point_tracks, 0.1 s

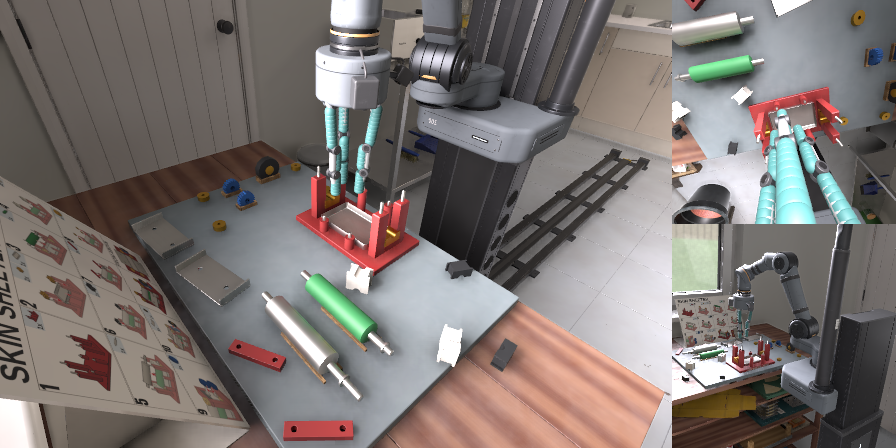R 17 -68 600, -4 80 59, -95 -21 22, 29. Base. Camera 467, 3 -80 -60
0: (349.4, 108.6, 0.529)
1: (359.7, 184.0, 0.595)
2: (330.8, 178.5, 0.606)
base: (0.000, 0.000, 0.000)

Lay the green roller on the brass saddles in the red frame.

0: (349.2, 121.9, 0.491)
1: (373.8, 203.0, 0.553)
2: (318.1, 192.0, 0.573)
